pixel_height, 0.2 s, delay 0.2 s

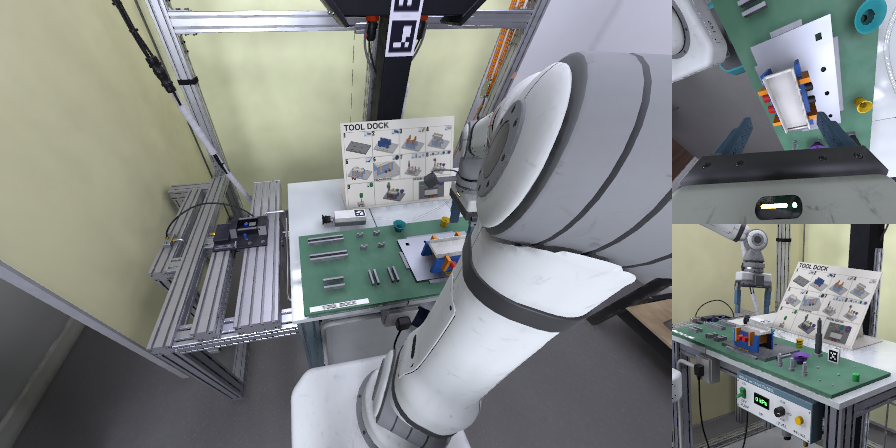R 313 412 403, 14 98 -12, 7 12 99, 93. Camera 562, 0 69 72, 100 0 0

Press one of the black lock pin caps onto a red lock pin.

R453243102512474517517
